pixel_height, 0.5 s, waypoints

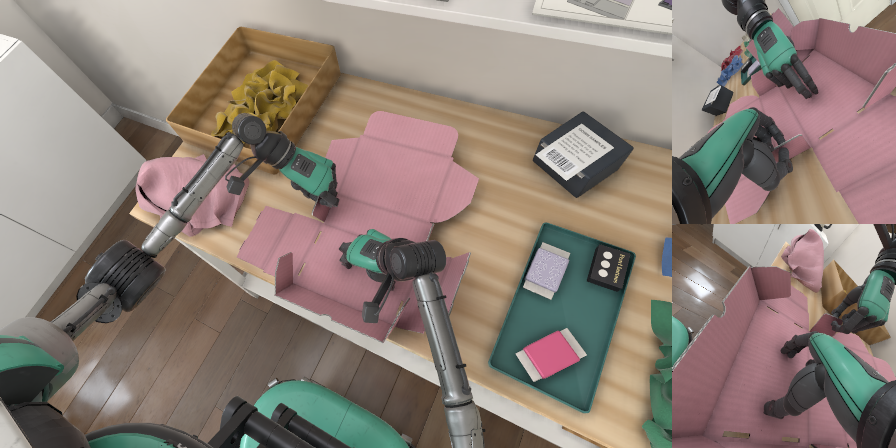R -82 760 272, 0 100 1, -80 -1 60, 80, tips 15 -2 124, 24 93 126, 8 93 125, -10 41 64, -22 39 58. L -170 721 423, 3 100 6, -89 0 46, 0, tips 17 -39 106, 19 -53 107, 6 -44 65, -10 -42 59, -21 -41 53. Base. Camera 776, -17 88 45, 98 19 0

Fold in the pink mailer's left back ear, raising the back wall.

R371275002499502501498t500502501i500500500m499500501r500500500l501500499 L312222046531501484500t504482488i504517487m500500498r500499499l500500499 B500500500
